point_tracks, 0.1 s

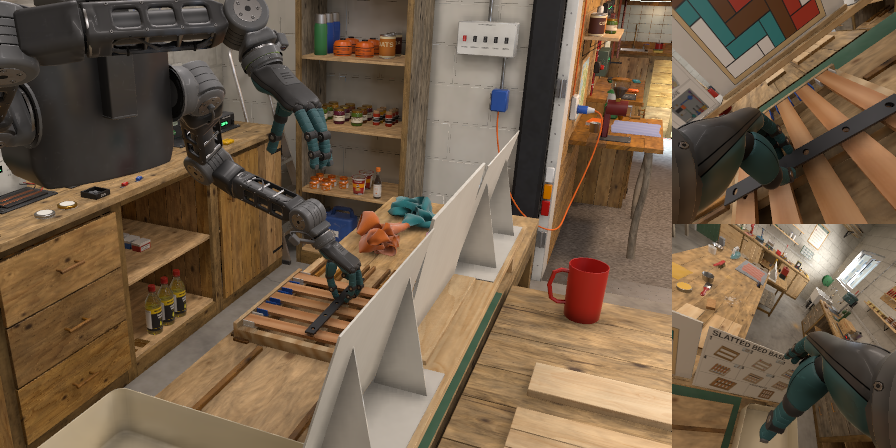R -60 -113 1074, -2 93 35, 76 24 -61, 96, tips 15 -12 123, 21 106 124, 4 106 125, -13 107 122. L 19 182 1729, 1 94 33, -91 -13 38, 19, tips 15 -27 124, 24 -61 126, 6 -61 125, -10 -43 55. Base. Camera 866, 2 -93 -35
0: (296.9, 74.9, 1.032)
1: (271.5, 145.2, 1.109)
2: (324.5, 158.4, 1.039)
3: (0.015, -0.012, 0.123)
4: (0.021, 0.106, 0.124)
5: (0.004, 0.106, 0.125)
6: (-0.013, 0.107, 0.122)
10: (342.2, 250.5, 1.690)
11: (335.4, 293.0, 1.737)
12: (349.3, 295.6, 1.722)
13: (0.015, -0.027, 0.124)
14: (0.024, -0.061, 0.126)
15: (0.006, -0.061, 0.125)
16: (-0.010, -0.043, 0.055)
base: (0.000, 0.000, 0.000)

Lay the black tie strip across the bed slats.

10: (342.2, 250.5, 1.690)
11: (338.0, 293.5, 1.734)
12: (346.6, 295.1, 1.725)
13: (0.018, -0.048, 0.118)
14: (0.022, -0.050, 0.122)
15: (0.005, -0.053, 0.121)
